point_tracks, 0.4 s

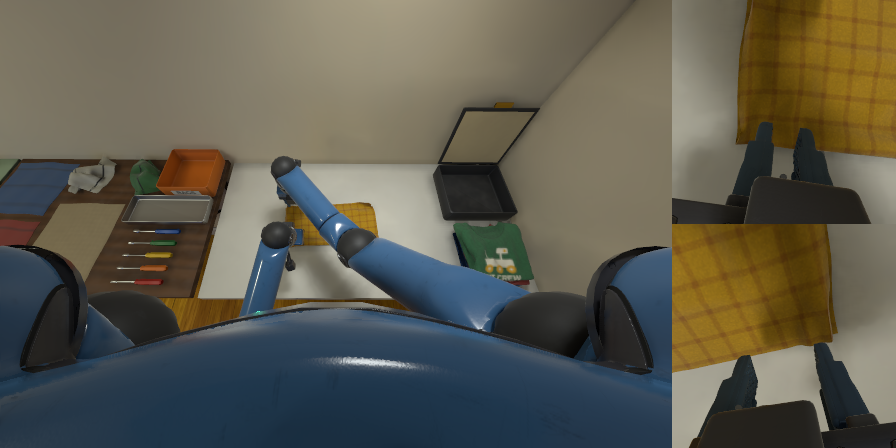R -150 -83 859, 0 34 94, -100 0 0, 50. L -148 48 795, 1 8 100, 100 1 -1, 21. Base. Head 0 63. Camera 796, 1 -46 -89
0: (290.1, 186.0, 0.747)
1: (305.1, 201.5, 0.859)
2: (286.8, 201.5, 0.859)
10: (285.6, 235.8, 0.675)
11: (299.1, 236.4, 0.795)
12: (287.7, 236.4, 0.795)
base: (0.000, 0.000, 0.000)
head: (0.003, 1.098)

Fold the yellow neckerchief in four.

0: (292.0, 185.7, 0.746)
1: (306.6, 201.3, 0.859)
2: (288.2, 201.3, 0.859)
10: (287.6, 235.5, 0.675)
11: (300.5, 236.3, 0.794)
12: (289.1, 236.2, 0.795)
base: (0.002, -0.093, -0.002)
